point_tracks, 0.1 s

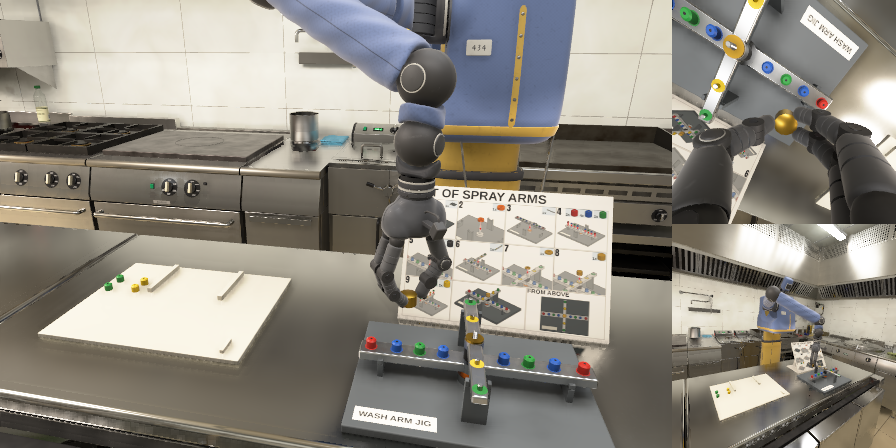R 131 117 838, 0 93 36, -96 11 -27, 23, tips 0 -23 176, 15 21 178, -15 22 178. Base. Camera 565, 0 -93 -36
0: (412.8, 226.0, 0.794)
1: (419.9, 287.0, 0.843)
2: (397.9, 290.6, 0.832)
3: (0.000, -0.023, 0.176)
4: (0.015, 0.021, 0.178)
5: (-0.015, 0.022, 0.178)
base: (0.000, 0.000, 0.000)

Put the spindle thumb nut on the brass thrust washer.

0: (444.1, 228.1, 0.764)
1: (444.7, 291.5, 0.813)
2: (432.0, 295.3, 0.801)
3: (0.000, -0.018, 0.174)
4: (0.015, 0.018, 0.177)
5: (-0.015, 0.016, 0.176)
